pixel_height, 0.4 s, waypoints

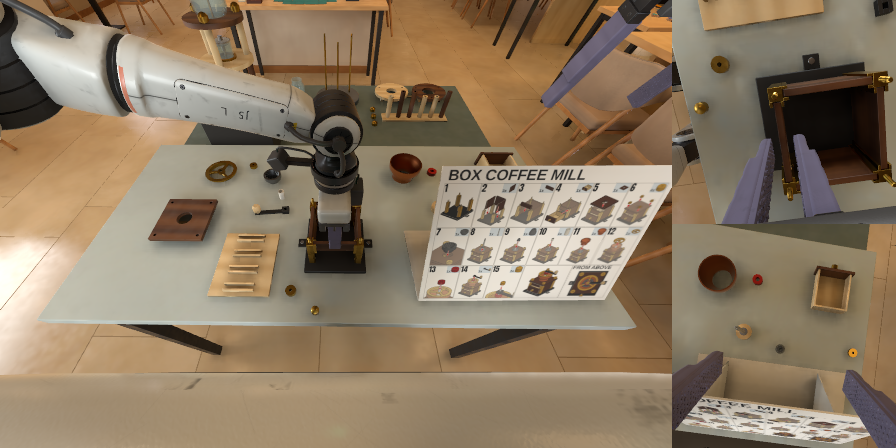R 407 184 378, 0 96 27, 100 0 0, 128. L -2 423 269, 0 100 1, 1 -1 100, 22. Base. Head 0 54. Camera 540, 0 81 58, 100 0 0

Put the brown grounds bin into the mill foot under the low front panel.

R596095356499500500500 L312220187499500500500 B500500500 E499499
